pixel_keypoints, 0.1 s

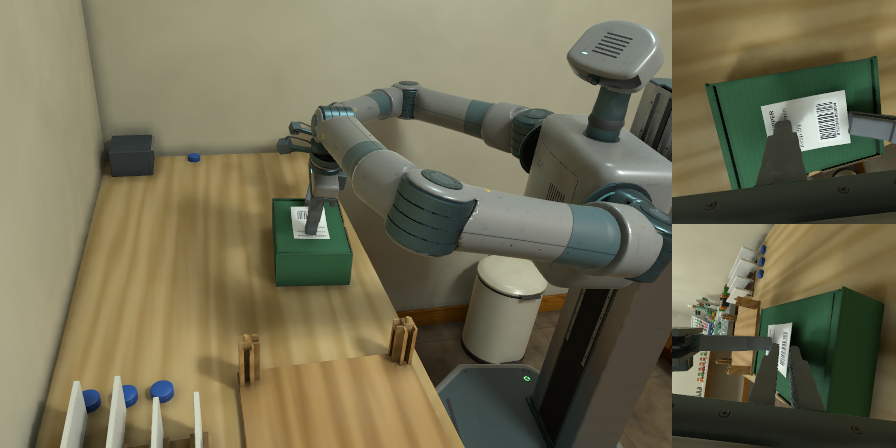R -57 -52 1274, -18 82 -55, -11 53 84, 14. L -53 8 1195, -19 73 66, -8 -68 73, 0. Base. Camera 711, 7 -86 -51

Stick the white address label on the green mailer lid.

R491386508483438509481451508 L483426513473486512474495512 B500500500
